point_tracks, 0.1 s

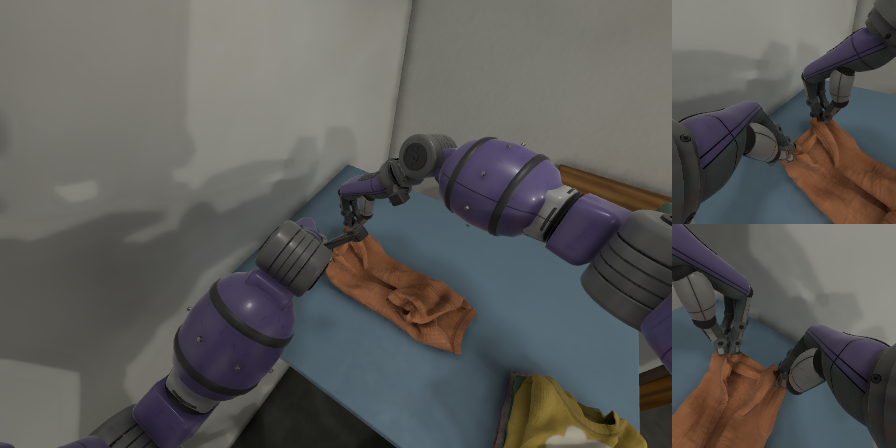R 36 2 623, -7 74 66, -82 -43 39, 0, tips 15 39 124, 21 52 126, 3 50 125, -13 47 122. L -21 59 570, 33 50 81, 46 66 -59, 0, tips 16 -41 126, 24 -53 126, 5 -49 126, -12 -47 121. Base. Head 8 48. Camera 545, 0 -67 -74
0: (359.2, 175.3, 0.543)
1: (356.0, 225.9, 0.619)
2: (348.0, 221.8, 0.627)
3: (0.015, 0.039, 0.124)
4: (0.021, 0.052, 0.126)
5: (0.003, 0.050, 0.125)
6: (-0.013, 0.047, 0.122)
10: (297.2, 222.8, 0.473)
11: (326.2, 257.6, 0.564)
12: (321.7, 250.1, 0.575)
13: (0.016, -0.041, 0.126)
14: (0.024, -0.053, 0.126)
15: (0.005, -0.049, 0.126)
16: (-0.012, -0.047, 0.121)
base: (0.000, 0.000, 0.000)
head: (0.139, 0.836)

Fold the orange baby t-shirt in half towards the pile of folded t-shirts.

0: (366.6, 172.0, 0.529)
1: (361.8, 224.3, 0.605)
2: (353.6, 220.1, 0.612)
3: (0.021, 0.081, 0.098)
4: (0.018, 0.024, 0.111)
5: (0.005, 0.039, 0.118)
6: (-0.013, 0.048, 0.122)
10: (302.9, 220.4, 0.458)
11: (331.3, 256.7, 0.549)
12: (326.6, 248.9, 0.561)
13: (0.018, -0.067, 0.116)
14: (0.020, -0.036, 0.119)
15: (0.005, -0.041, 0.122)
